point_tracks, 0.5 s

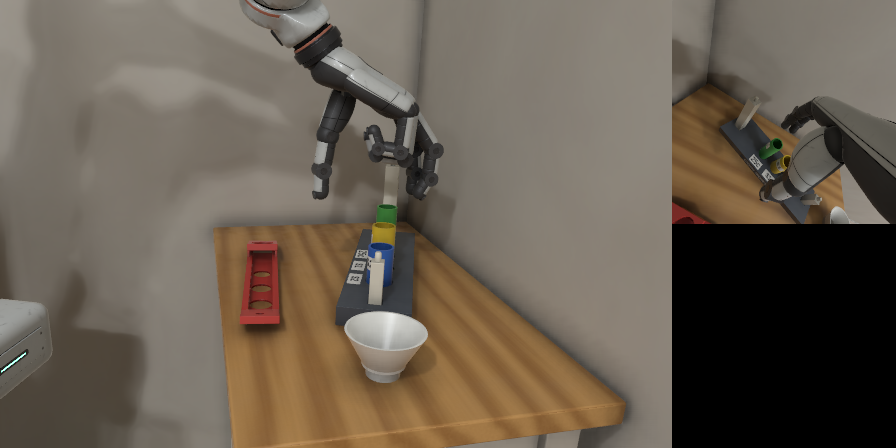R 49 -56 796, -2 95 30, 98 -3 19, 119, tips 22 -4 177, 34 135 178, 9 138 178, -14 57 94, -30 56 85. Camera 313, 4 -96 -29
0: (372.6, 98.7, 0.760)
1: (321.1, 185.1, 0.783)
2: (415.4, 183.0, 0.809)
3: (0.022, -0.004, 0.177)
4: (0.034, 0.135, 0.178)
5: (0.009, 0.138, 0.178)
6: (-0.014, 0.057, 0.094)
7: (-0.030, 0.056, 0.085)

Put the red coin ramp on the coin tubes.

0: (289.8, 99.2, 0.731)
1: (254.0, 188.5, 0.759)
2: (325.4, 187.6, 0.773)
3: (0.021, 0.017, 0.177)
4: (0.034, 0.114, 0.178)
5: (0.009, 0.114, 0.178)
7: (-0.030, 0.055, 0.085)
